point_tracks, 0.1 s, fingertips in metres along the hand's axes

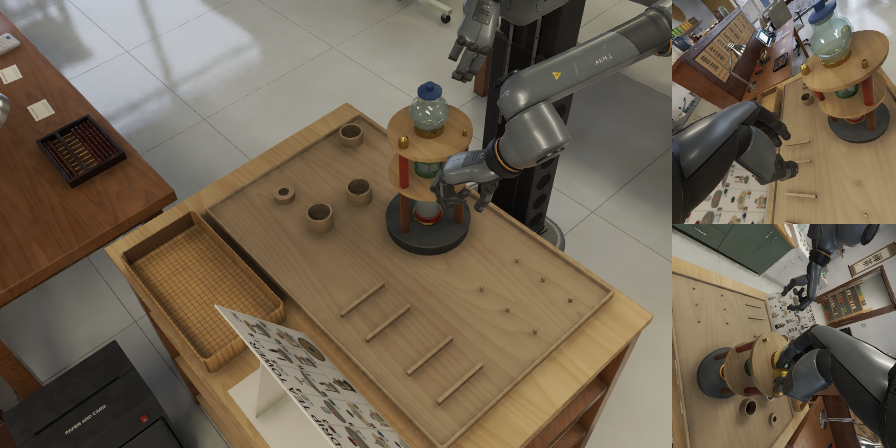R 247 -300 1280, -25 56 79, -24 75 -61, 11, tips 17 34 123, 25 63 125, 6 61 124, -14 43 56. L 223 -41 1142, 9 65 75, 90 26 -34, 34, tips 16 -22 124, 26 -72 124, 6 -72 125, -13 -40 66. Base. Camera 1173, -9 -65 -75
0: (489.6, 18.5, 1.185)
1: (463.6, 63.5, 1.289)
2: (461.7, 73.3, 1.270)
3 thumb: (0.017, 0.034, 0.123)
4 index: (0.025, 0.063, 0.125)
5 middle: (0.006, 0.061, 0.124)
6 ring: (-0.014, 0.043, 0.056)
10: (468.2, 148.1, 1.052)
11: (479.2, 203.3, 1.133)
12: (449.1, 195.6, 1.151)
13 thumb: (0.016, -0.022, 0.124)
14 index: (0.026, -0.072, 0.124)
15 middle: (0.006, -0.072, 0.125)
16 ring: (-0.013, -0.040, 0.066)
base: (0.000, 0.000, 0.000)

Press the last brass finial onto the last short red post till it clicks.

0: (498.0, 30.9, 1.161)
1: (469.7, 79.9, 1.257)
2: (470.2, 86.5, 1.244)
3 thumb: (0.019, 0.050, 0.118)
4 index: (0.024, 0.054, 0.122)
5 middle: (0.006, 0.054, 0.121)
6 ring: (-0.013, 0.043, 0.056)
10: (468.1, 148.2, 1.052)
11: (479.2, 203.4, 1.133)
12: (449.0, 195.7, 1.151)
13 thumb: (0.016, -0.021, 0.123)
15 middle: (0.006, -0.071, 0.125)
16 ring: (-0.013, -0.040, 0.067)
